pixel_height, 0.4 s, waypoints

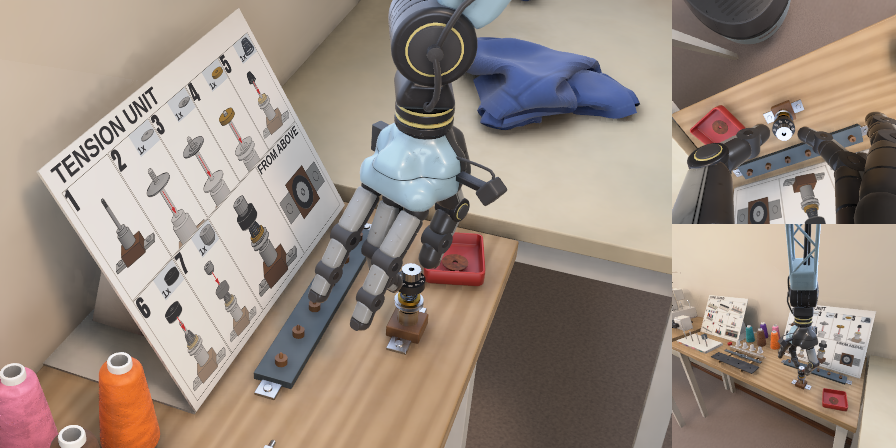R 96 680 886, -1 100 0, -72 -1 -70, 37, tips 0 -31 176, 30 110 168, 0 29 178, -30 112 167. Camera 778, 1 58 82, 100 -2 0

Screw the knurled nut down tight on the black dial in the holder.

R420255110504495506514t500492500i500514489m500508500r500514490
